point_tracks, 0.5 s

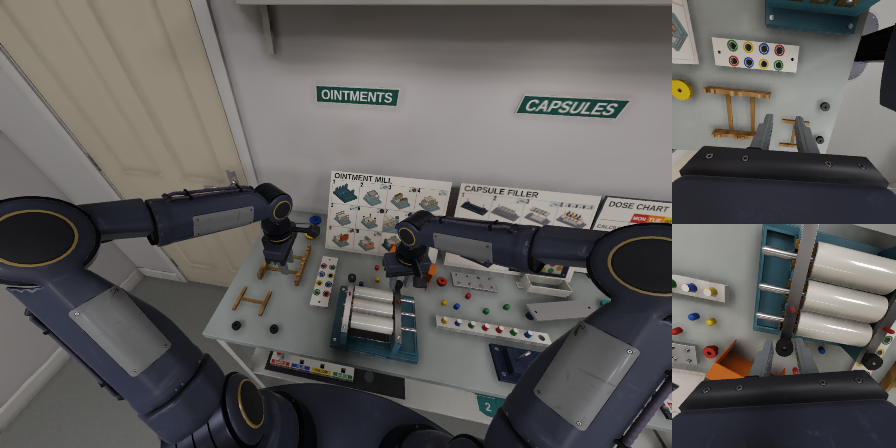R 183 172 667, 0 72 69, -99 8 -7, 31. L -137 114 650, 0 72 69, -18 68 -71, 31. Base. Camera 707, 0 -72 -69
0: (407.0, 256.8, 0.584)
1: (406.7, 281.7, 0.669)
2: (389.6, 283.3, 0.665)
10: (278.9, 234.4, 0.566)
11: (283.2, 271.1, 0.632)
12: (289.1, 256.6, 0.667)
base: (0.000, 0.000, 0.000)

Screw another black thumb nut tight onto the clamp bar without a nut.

0: (406.9, 256.5, 0.584)
1: (401.5, 282.3, 0.667)
2: (394.7, 282.4, 0.667)
10: (278.9, 234.4, 0.566)
11: (283.1, 271.1, 0.632)
12: (289.0, 256.6, 0.668)
